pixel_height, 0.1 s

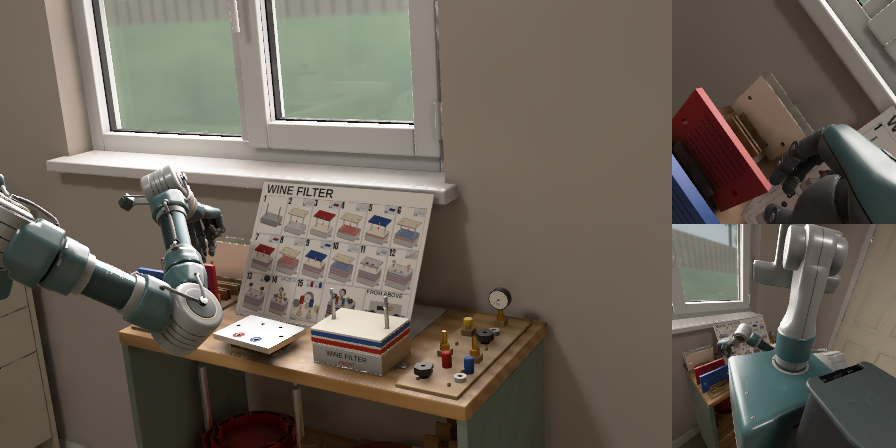R -319 548 1765, 16 98 10, 21 -14 97, 16, tips 15 31 124, 24 62 125, 6 62 125, -10 40 66, -22 39 59. Base. Camera 701, -2 27 96, 100 7 0

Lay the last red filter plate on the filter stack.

R192249150512521524500t500500500m500500500r500500500l500500499
